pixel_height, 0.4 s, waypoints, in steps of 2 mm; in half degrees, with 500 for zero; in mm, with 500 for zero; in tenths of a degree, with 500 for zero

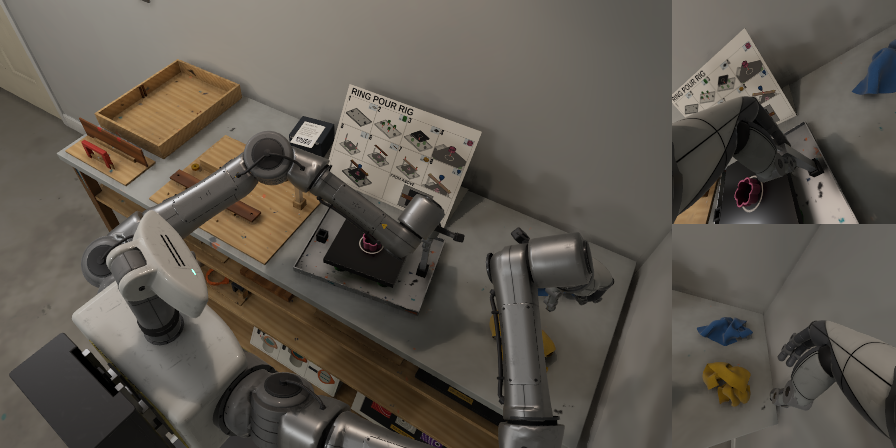R 422 800 485, 0 100 0, 92 -1 40, 46, tips 14 20 134, 25 82 135, 6 82 135, -11 43 71. L 231 1000 777, 0 100 -1, -35 -1 -94, 8, tips 15 -30 134, 17 -59 136, 7 -49 68, -11 -47 60. Base. Camera 2002, 0 77 64, 100 0 0

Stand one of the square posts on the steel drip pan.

R564297601500500500501t500500500i500499501m500500500r500500500 L428240500500500500504t499504499i499495499m500500501r500500500 B500500500
